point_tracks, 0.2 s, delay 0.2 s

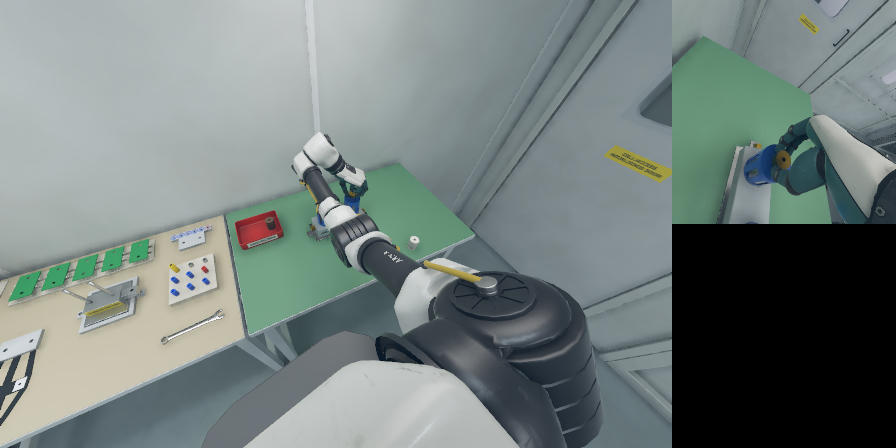R 59 -111 811, 0 64 77, 100 -6 5, 19, tips 16 30 124, 24 63 124, 6 65 125, -10 43 56, -22 42 51. Base. Head -34 50. Camera 701, 0 -64 -77
0: (353.1, 164.6, 0.719)
1: (345.8, 192.7, 0.810)
2: (356.5, 192.1, 0.812)
3: (0.016, 0.030, 0.124)
4: (0.024, 0.063, 0.124)
5: (0.006, 0.065, 0.125)
6: (-0.010, 0.043, 0.056)
7: (-0.022, 0.042, 0.051)
base: (0.000, 0.000, 0.000)
head: (-0.597, 0.874)

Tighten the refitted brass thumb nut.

0: (353.3, 164.7, 0.716)
1: (346.1, 195.5, 0.799)
2: (356.4, 189.9, 0.818)
3: (0.016, 0.025, 0.124)
4: (0.024, 0.068, 0.124)
5: (0.005, 0.069, 0.125)
6: (-0.010, 0.042, 0.056)
